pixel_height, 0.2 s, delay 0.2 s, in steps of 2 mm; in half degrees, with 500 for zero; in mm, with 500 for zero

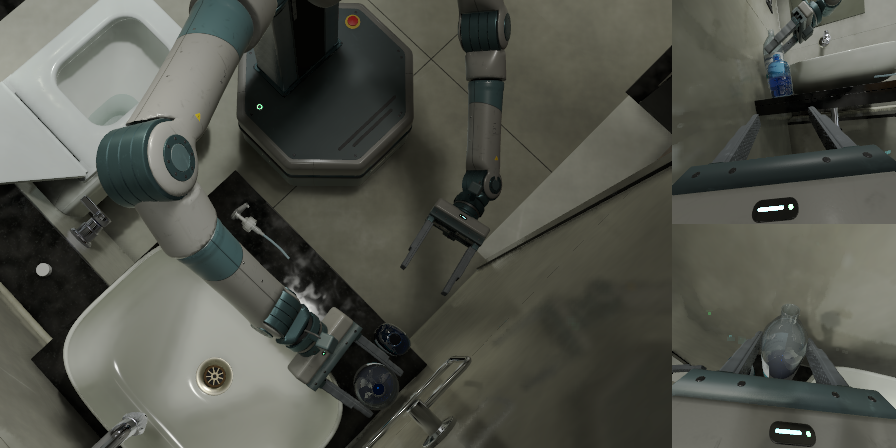R 89 1226 -69, 68 53 -50, -61 4 -79, 77. L 205 1428 152, -53 -20 -82, -84 0 55, 90. Camera 2257, 1 98 18, 100 -1 0

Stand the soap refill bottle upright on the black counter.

R377387497498499503490 L425275414500500500500
